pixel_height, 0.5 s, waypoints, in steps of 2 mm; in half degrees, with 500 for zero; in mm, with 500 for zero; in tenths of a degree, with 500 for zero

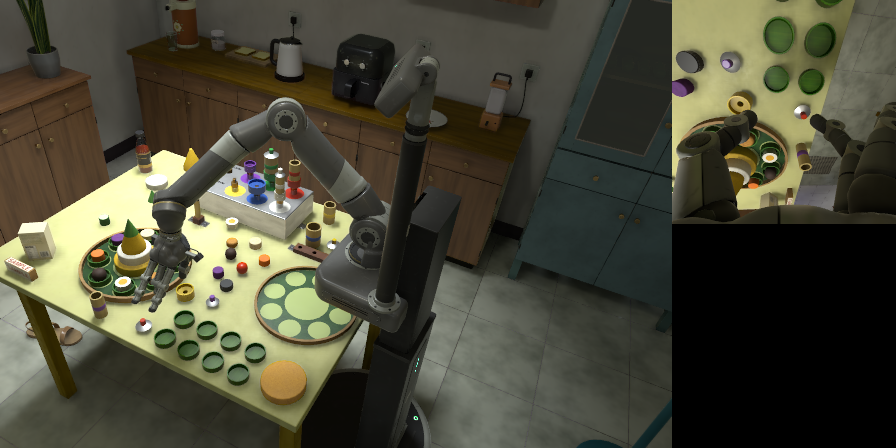R -410 1106 1122, -8 100 -3, -40 -6 -91, 73, tips 0 -49 176, 30 124 158, 0 47 178, -30 122 159. Base. Camera 2133, 5 60 80, 100 -8 0

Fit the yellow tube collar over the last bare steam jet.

R184282455502531505501t500500500i500501500m500500500r500503498 B500500500
